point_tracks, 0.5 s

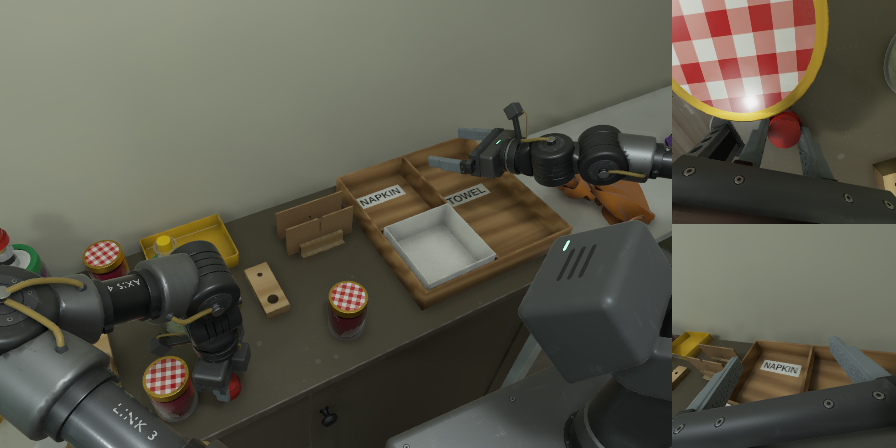R 232 -157 1069, -75 -20 63, 62 -56 55, 110. L -183 266 884, -3 69 73, 14 -72 68, 37. Base. Camera 855, 3 -69 -73
0: (505.0, 153.2, 0.993)
1: (432.4, 161.9, 1.033)
2: (464.2, 131.3, 1.105)
10: (216.7, 344.2, 0.797)
11: (230.8, 365.9, 0.904)
12: (221.4, 397.0, 0.865)
base: (0.000, 0.000, 0.000)

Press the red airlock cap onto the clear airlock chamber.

0: (505.1, 153.2, 0.993)
1: (432.5, 161.9, 1.033)
2: (464.2, 131.3, 1.105)
10: (204.3, 304.4, 0.734)
11: (220.2, 335.3, 0.837)
12: (211.5, 361.6, 0.805)
